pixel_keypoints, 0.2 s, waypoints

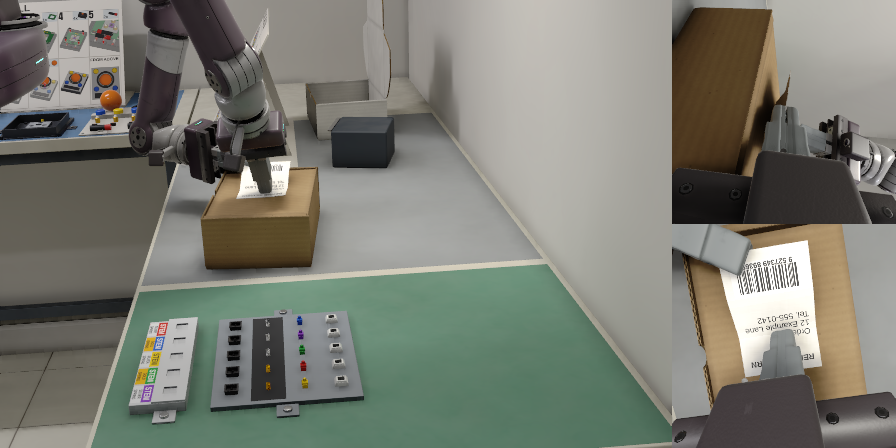R -110 -65 1371, 13 65 75, 99 -11 -8, 0. L -137 -99 1452, 83 25 -49, -5 -86 -52, 0. Base. Camera 513, -4 -94 -35

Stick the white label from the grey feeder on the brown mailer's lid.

R413355501422441501435439501 L361385500415402501417414499 B500500500
